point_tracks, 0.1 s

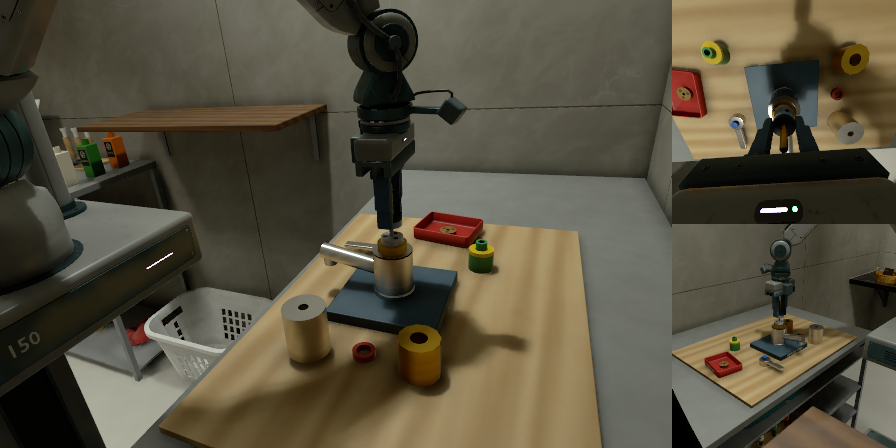R 76 -13 603, 10 91 41, -41 41 -81, 31. Base. Camera 392, -10 -91 -40
0: (384.7, 128.2, 0.554)
1: (394.2, 206.6, 0.623)
2: (383.0, 220.9, 0.582)
base: (0.000, 0.000, 0.000)

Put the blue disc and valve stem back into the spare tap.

0: (384.9, 132.3, 0.556)
1: (393.4, 211.3, 0.622)
2: (384.4, 222.9, 0.588)
